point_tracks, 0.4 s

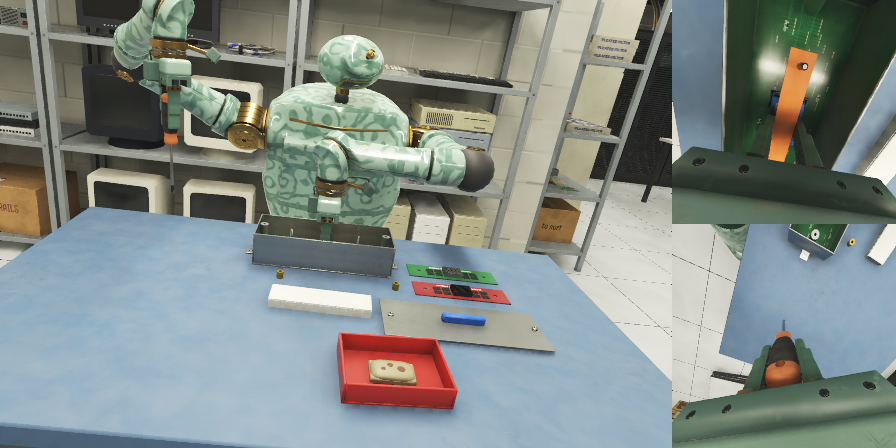R -333 -207 936, -11 93 36, 59 35 -73, 31. L -26 45 1043, -12 92 37, 0 37 -93, 27. Base. Camera 463, 12 -92 -36
0: (168.3, 56.9, 0.894)
1: (164.9, 117.5, 0.955)
2: (173.5, 122.4, 0.918)
10: (329.2, 192.4, 0.999)
11: (323.0, 247.6, 1.021)
12: (323.5, 239.0, 1.065)
base: (0.000, 0.000, 0.000)

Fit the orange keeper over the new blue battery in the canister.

0: (168.3, 56.7, 0.894)
1: (167.5, 118.8, 0.944)
2: (170.8, 120.7, 0.929)
10: (328.9, 193.4, 1.000)
11: (322.7, 250.4, 1.014)
12: (323.2, 238.2, 1.075)
